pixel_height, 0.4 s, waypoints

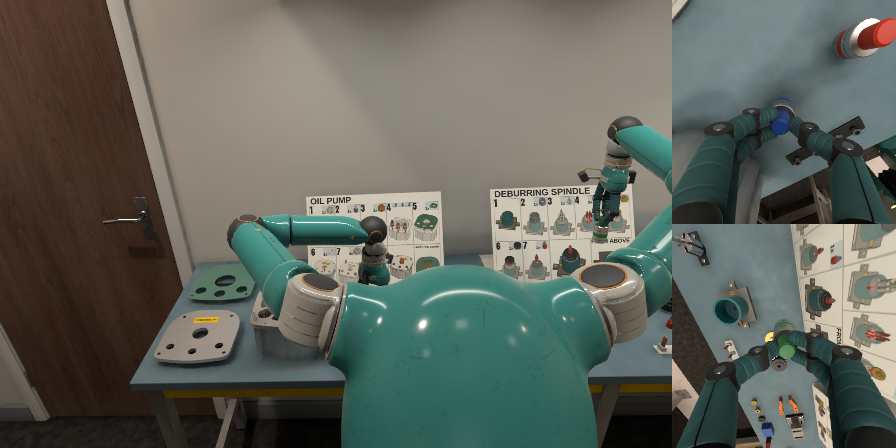R 675 569 1044, 0 100 0, 18 0 98, 9, tips 0 -13 144, 12 13 146, -12 14 146. L 60 752 951, 1 100 0, 76 -1 -65, 8, tips 0 12 143, 12 -14 145, -12 -13 145. Base. Camera 828, -3 46 89, 100 6 0

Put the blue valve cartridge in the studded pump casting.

R572224261500463500491t500512495i500491496m500489495 L373281159500507501492t500478488i500520491m500518492 B500500500
